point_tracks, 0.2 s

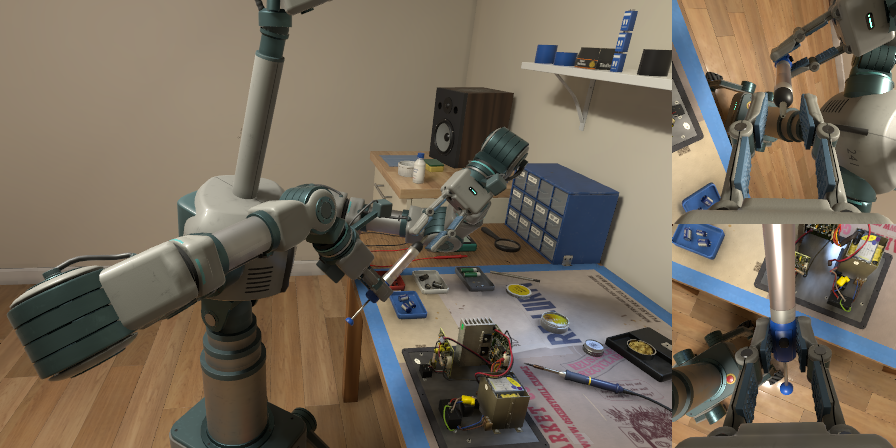R 73 110 786, 52 60 61, 52 35 -78, 20. L 161 22 805, -68 72 -13, -71 -69 -10, 30. Base. Camera 1394, 3 -92 -38
0: (341.3, 247.5, 0.713)
1: (370.1, 281.2, 0.802)
2: (383.8, 291.9, 0.770)
10: (469.1, 187.4, 0.820)
11: (415.8, 225.6, 0.802)
12: (435.2, 245.0, 0.807)
base: (0.000, 0.000, 0.000)

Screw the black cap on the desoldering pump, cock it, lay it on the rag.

0: (341.2, 247.1, 0.713)
1: (373.5, 283.5, 0.794)
2: (380.3, 289.1, 0.777)
10: (479.2, 176.6, 0.823)
11: (426.3, 214.6, 0.805)
12: (445.5, 233.9, 0.810)
